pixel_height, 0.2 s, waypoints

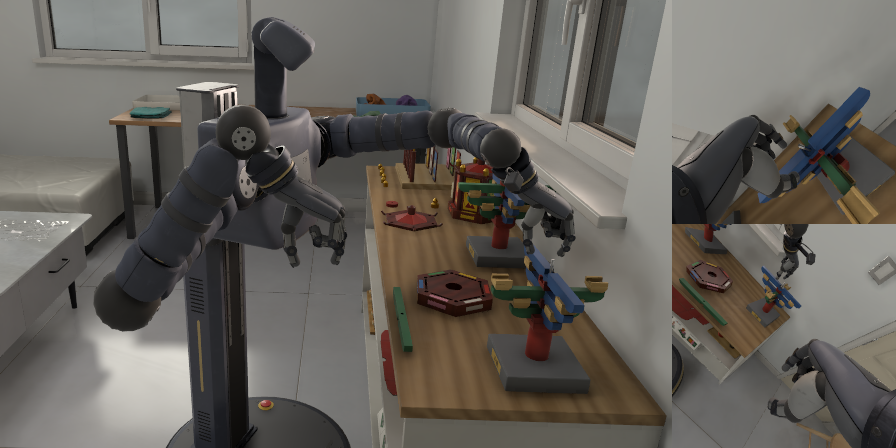R -20 362 826, 0 100 -1, 98 0 21, 29, tips 15 16 125, 15 77 126, 7 43 74, -10 40 66, -22 39 59. L 422 436 1065, 5 99 9, -98 3 19, 25, tips 15 -19 124, 16 -75 125, 7 -43 71, -10 -41 62, -21 -39 56. Base. Camera 694, 1 35 94, 100 -3 0

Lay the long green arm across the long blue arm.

R315256332t500500500m500500500r500500500l500500499 L537244260502519500499t500500500i500500500m499499502r500500503l501500502 B500500500
